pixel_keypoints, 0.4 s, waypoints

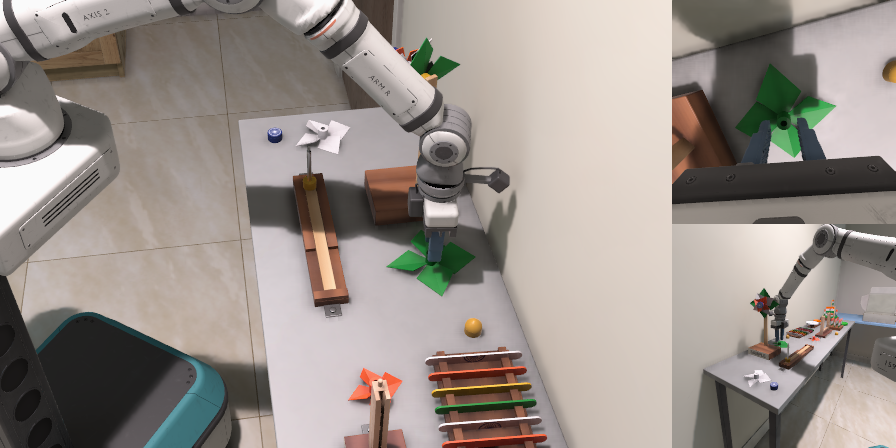R 156 33 1382, 0 71 71, 1 71 -71, 32. Base. Camera 1037, 0 -71 -70

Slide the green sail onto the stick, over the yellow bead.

R601459509593523509596558509 B500500500
